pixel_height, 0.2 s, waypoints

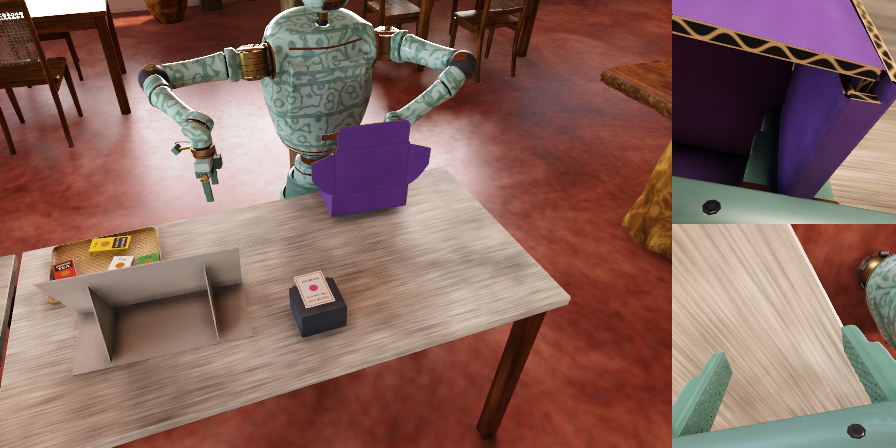R -369 897 1259, 6 100 -4, -4 4 100, 85. L 217 978 1387, 9 93 -35, 97 1 26, 9. Base. Camera 1020, 1 63 77, 100 -1 0

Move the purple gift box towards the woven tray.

R198190123502484505500 L397186045500500500491 B500500500
